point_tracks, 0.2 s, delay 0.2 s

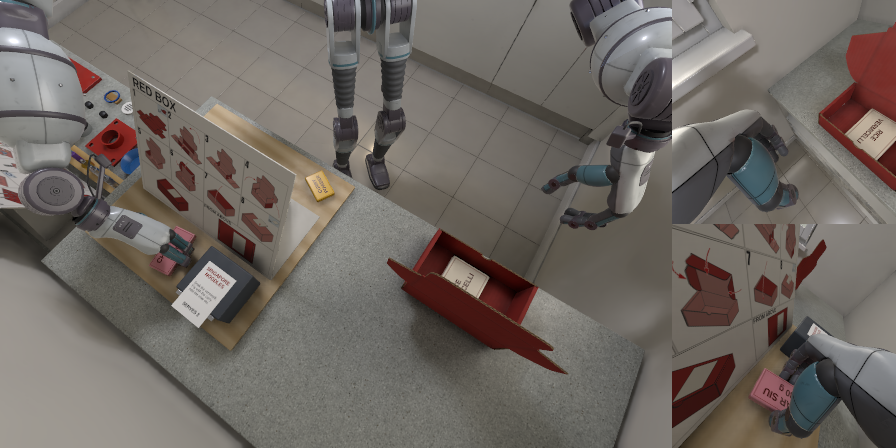R -380 55 778, 2 37 93, 90 39 -18, 52, tips 21 20 153, 30 92 154, 6 92 154. L 454 -44 673, -34 17 93, -60 -80 -8, 50, tips 21 -23 153, 30 -93 154, 6 -93 155. Base. Camera 1620, -2 -37 -93
0: (143.1, 228.2, 0.666)
1: (158.9, 240.6, 0.784)
2: (184.2, 253.1, 0.771)
3: (0.021, 0.020, 0.153)
4: (0.030, 0.092, 0.154)
5: (0.006, 0.092, 0.154)
10: (630.0, 185.1, 0.562)
11: (551.5, 187.3, 0.670)
12: (570.5, 215.1, 0.676)
13: (0.021, -0.023, 0.153)
14: (0.030, -0.093, 0.154)
15: (0.006, -0.093, 0.155)
base: (0.000, 0.000, 0.000)

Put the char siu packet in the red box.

0: (129.7, 220.0, 0.625)
1: (151.3, 235.9, 0.741)
2: (172.3, 246.3, 0.731)
3: (0.022, 0.030, 0.152)
4: (0.030, 0.085, 0.153)
5: (0.006, 0.089, 0.153)
10: (630.3, 184.7, 0.561)
11: (551.7, 187.0, 0.670)
12: (570.7, 214.8, 0.675)
13: (0.022, -0.023, 0.153)
